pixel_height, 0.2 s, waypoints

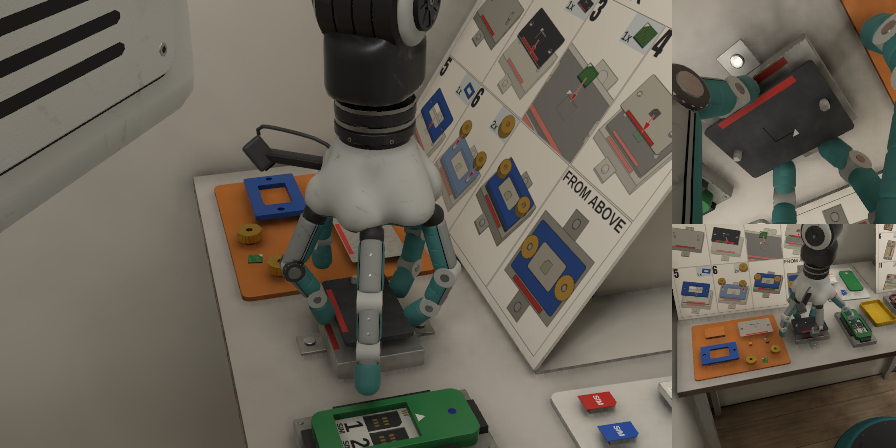R 26 391 554, 0 100 0, 97 0 24, 56, tips 0 -40 147, 78 -25 146, 20 28 147, -20 28 147, -111 -36 130. Camera 427, -1 50 87, 100 1 0

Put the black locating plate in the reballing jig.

R373301035500500500486t500507498i500500500m498495498r502495499l500500500
